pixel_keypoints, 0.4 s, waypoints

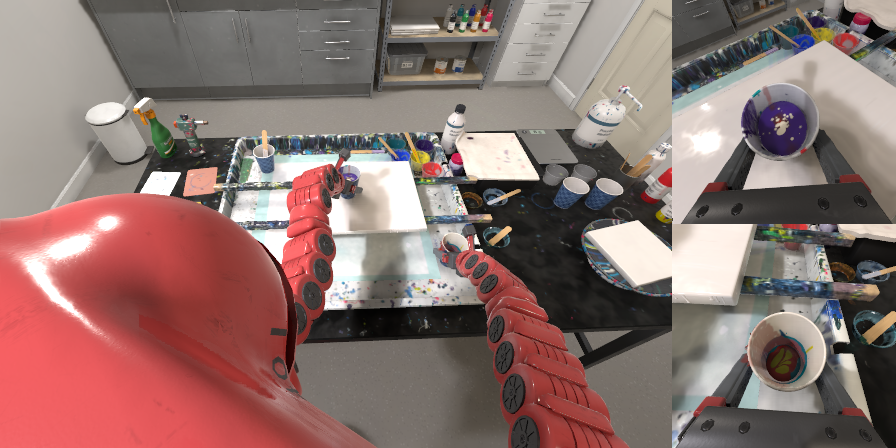R 332 81 939, 1 -11 99, 100 1 -1, 66. L 41 -118 1000, 33 -5 94, 88 36 -29, 63. Camera 818, 0 -63 -78

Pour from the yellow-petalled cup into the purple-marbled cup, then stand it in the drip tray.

R633553457599540463634541462 L494436453523449455493433461
